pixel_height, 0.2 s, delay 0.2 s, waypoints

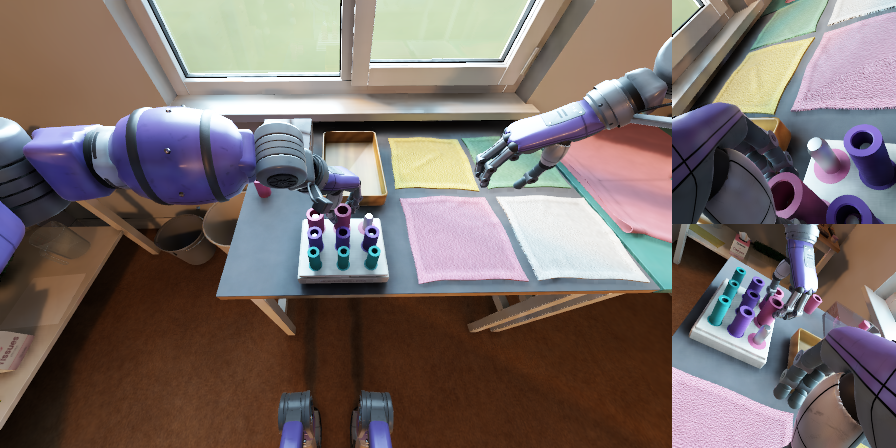R 310 295 305, 0 100 0, -98 0 20, 46, tips 15 17 125, 23 77 126, 6 77 125, -10 40 66. L 15 394 307, 2 100 -2, -73 0 -69, 31, tips 15 -22 124, 24 -67 126, 6 -68 125, -10 -44 55. Base. Head 0 55. Camera 494, 0 82 57, 100 0 0

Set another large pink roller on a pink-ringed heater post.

R502180199500500500499t500500500m500499500r500500500 L342214090500500500485t502487497i499508499m500505498r500500500 B500500500 E499500
